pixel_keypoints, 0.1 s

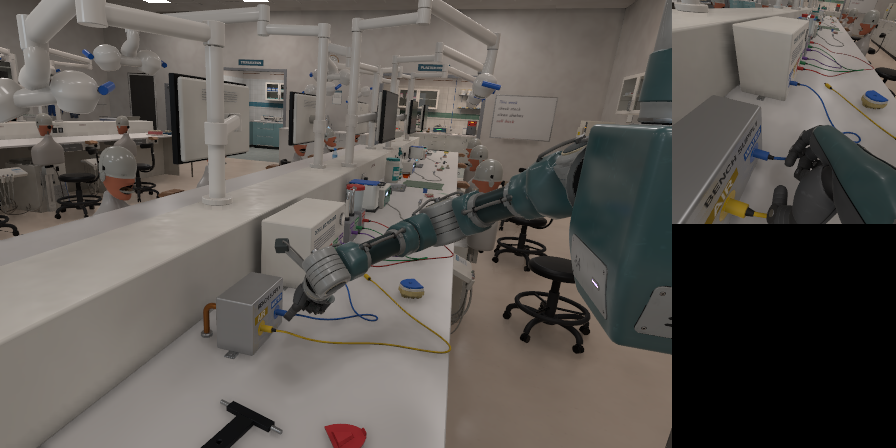R -97 201 914, -52 76 38, 33 -24 92, 14, tips 17 27 106, 17 68 108, 6 43 74, -10 41 65, -21 39 59. Base. Camera 1385, 6 -96 -27

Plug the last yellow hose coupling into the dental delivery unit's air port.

R495559542466618543474608547t500500500i500501500m500500500r500499501l500500500 B500500500
